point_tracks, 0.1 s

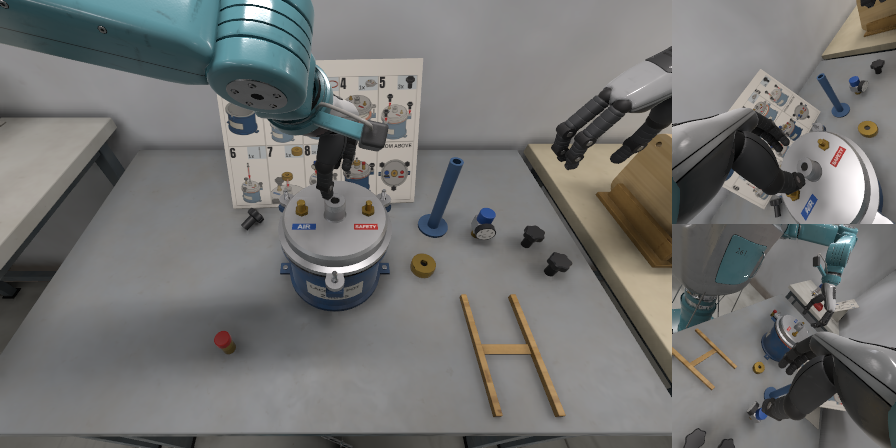R 339 -89 398, 0 64 76, -100 6 -5, 52, tips 15 14 124, 22 80 125, 4 80 126. L 0 -67 419, 0 64 77, -34 72 -61, 46, tips 15 -16 124, 21 -77 125, 4 -77 125. Base. Head 0 50. Camera 1281, 0 -64 -77
0: (673.3, 57.1, 0.306)
1: (621.5, 153.3, 0.400)
2: (569.1, 156.2, 0.396)
3: (0.015, 0.014, 0.124)
4: (0.022, 0.080, 0.125)
5: (0.004, 0.080, 0.126)
10: (334.5, 88.6, 0.327)
11: (326.0, 190.2, 0.399)
12: (342.5, 160.1, 0.439)
13: (0.015, -0.016, 0.124)
14: (0.021, -0.077, 0.125)
15: (0.004, -0.077, 0.125)
base: (0.000, 0.000, 0.000)
head: (-0.002, 0.872)

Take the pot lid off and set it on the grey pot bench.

0: (674.1, 57.6, 0.306)
1: (622.0, 153.6, 0.400)
2: (569.5, 156.5, 0.396)
4: (0.021, 0.081, 0.125)
10: (335.2, 103.3, 0.339)
11: (327.0, 199.4, 0.411)
12: (343.0, 169.1, 0.451)
head: (-0.002, 0.874)
